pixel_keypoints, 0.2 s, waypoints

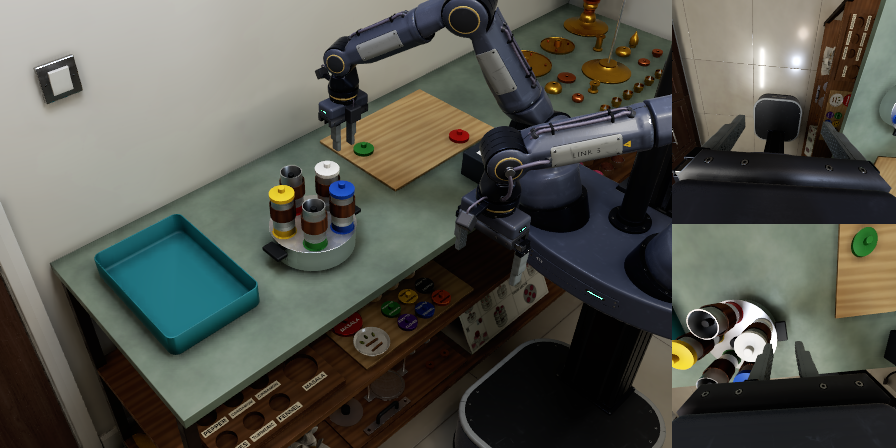R 18 -194 1713, 1 75 66, 77 -43 47, 31. L 263 61 1260, 2 75 66, -66 -48 57, 110. Base. Camera 2011, -2 -75 -66

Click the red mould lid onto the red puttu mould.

R521307522513376522530364521 L658472500621523500679581500 B500500500
